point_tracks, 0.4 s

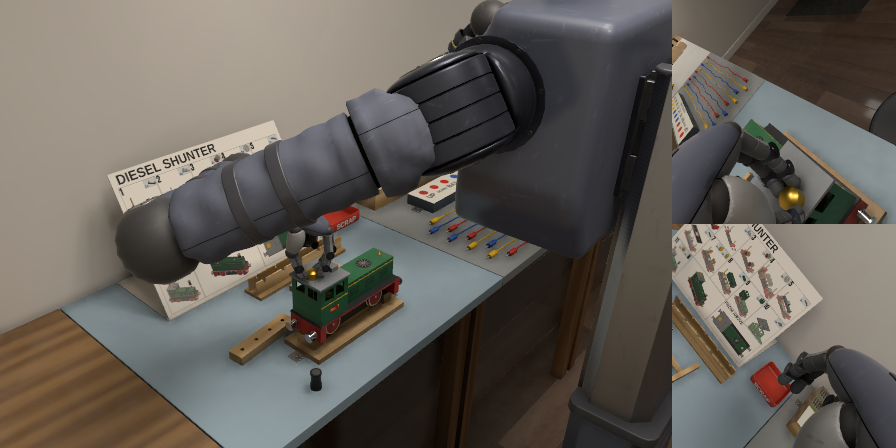R 181 -215 1318, 0 88 48, -93 -18 32, 78, tips 15 0 124, 24 93 126, 7 93 126, -10 40 66, -21 39 59. L -43 80 1125, 1 87 49, -90 23 -38, 13, tips 16 -32 124, 24 -60 126, 6 -61 125, -10 -41 57, -21 -41 51. Base. Camera 774, 0 -88 -48
0: (429.3, 56.7, 1.260)
1: (449.1, 119.4, 1.302)
2: (401.7, 113.4, 1.333)
3: (0.015, 0.000, 0.124)
4: (0.024, 0.093, 0.126)
5: (0.007, 0.093, 0.126)
6: (-0.010, 0.040, 0.066)
7: (-0.021, 0.039, 0.059)
10: (307.8, 207.8, 1.066)
11: (301.3, 271.8, 1.119)
12: (319.0, 266.9, 1.132)
13: (0.016, -0.032, 0.124)
14: (0.024, -0.060, 0.126)
15: (0.006, -0.061, 0.125)
16: (-0.010, -0.041, 0.057)
17: (-0.021, -0.041, 0.051)
base: (0.000, 0.000, 0.000)

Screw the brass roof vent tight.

0: (429.5, 56.8, 1.261)
1: (449.3, 119.5, 1.302)
2: (401.9, 113.4, 1.334)
6: (-0.010, 0.040, 0.065)
10: (307.7, 205.9, 1.069)
11: (304.7, 267.1, 1.129)
12: (315.4, 269.4, 1.122)
13: (0.015, -0.045, 0.120)
14: (0.022, -0.052, 0.123)
15: (0.006, -0.056, 0.123)
16: (-0.011, -0.042, 0.056)
17: (-0.021, -0.042, 0.051)
